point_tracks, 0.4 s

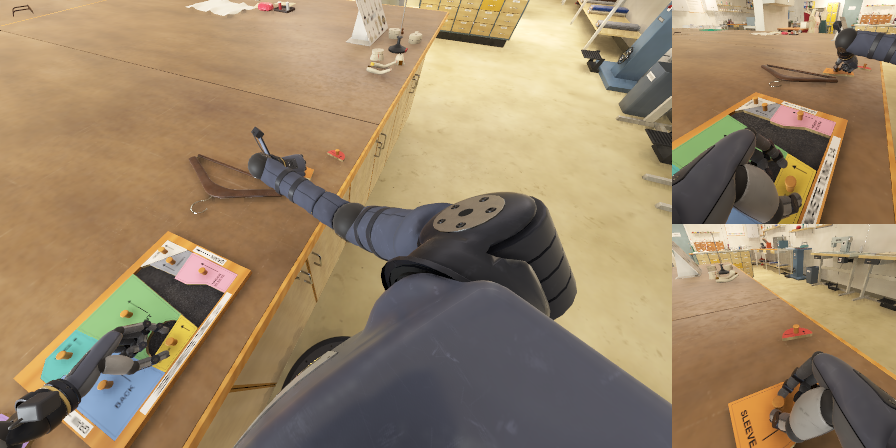R -162 -213 839, -23 -3 97, 93 -31 21, 6, tips 15 31 125, 15 61 126, 6 43 74, -10 40 66, -22 40 59. L -376 255 483, 53 26 80, 39 76 -51, 21, tips 15 -21 125, 15 -72 125, 7 -43 70, -10 -40 63, -21 -39 57. Base. Camera 594, 0 -57 -82
0: (293.5, 157.7, 0.722)
1: (288.4, 166.9, 0.836)
2: (295.2, 165.1, 0.841)
3: (0.015, 0.031, 0.125)
4: (0.015, 0.061, 0.126)
5: (0.006, 0.043, 0.074)
6: (-0.010, 0.040, 0.066)
7: (-0.022, 0.040, 0.059)
10: (80.1, 352.8, 0.387)
11: (160.6, 351.5, 0.473)
12: (160.7, 331.7, 0.494)
13: (0.015, -0.021, 0.125)
14: (0.015, -0.072, 0.125)
15: (0.007, -0.043, 0.070)
16: (-0.010, -0.040, 0.063)
17: (-0.021, -0.039, 0.057)
base: (0.000, 0.000, 0.000)

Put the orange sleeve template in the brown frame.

0: (293.5, 157.2, 0.721)
1: (289.2, 166.3, 0.835)
2: (294.4, 164.9, 0.839)
3: (0.015, 0.037, 0.123)
4: (0.017, 0.054, 0.124)
7: (-0.021, 0.039, 0.059)
10: (4.8, 395.7, 0.334)
11: (113.9, 372.8, 0.432)
12: (109.0, 352.9, 0.450)
13: (0.015, -0.020, 0.125)
14: (0.015, -0.073, 0.125)
15: (0.006, -0.044, 0.074)
16: (-0.010, -0.040, 0.066)
17: (-0.021, -0.039, 0.060)
